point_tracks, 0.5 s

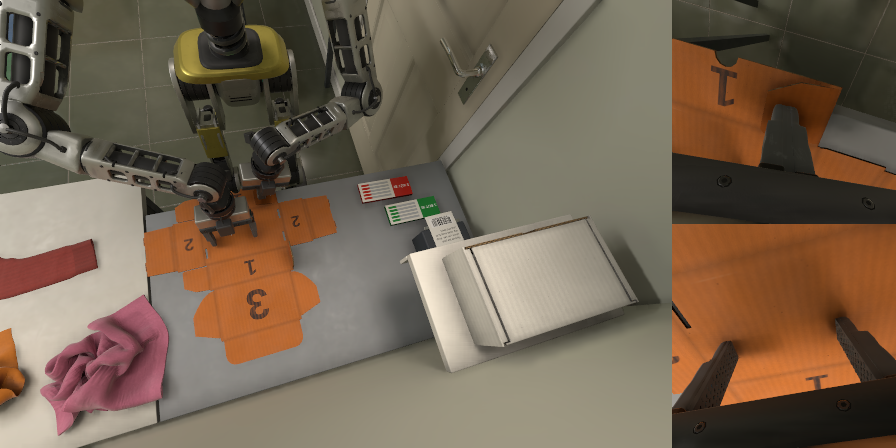R -255 30 752, -5 53 85, 96 -22 19, 89. L -197 -79 793, -30 38 88, 91 -15 38, 0. Base. Camera 757, 11 -34 -93
0: (219.7, 207.8, 0.650)
1: (210.4, 240.3, 0.742)
2: (255.1, 230.2, 0.763)
10: (264.9, 168.8, 0.688)
11: (264.3, 192.7, 0.797)
12: (256.6, 193.5, 0.789)
base: (0.000, 0.000, 0.000)

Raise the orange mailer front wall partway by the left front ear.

0: (220.8, 209.9, 0.661)
1: (211.1, 241.6, 0.752)
2: (255.4, 231.6, 0.774)
10: (269.6, 145.3, 0.638)
11: (274.0, 174.1, 0.749)
12: (265.7, 173.8, 0.745)
